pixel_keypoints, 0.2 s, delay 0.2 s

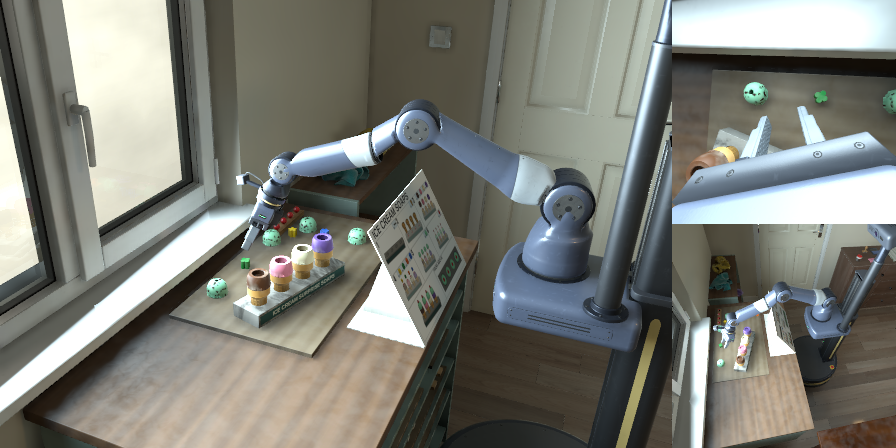R -222 42 1650, -46 79 41, 4 -44 90, 41. Base. Camera 900, 2 -90 -44

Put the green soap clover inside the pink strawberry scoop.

R433481552406537550410522548 B500500500
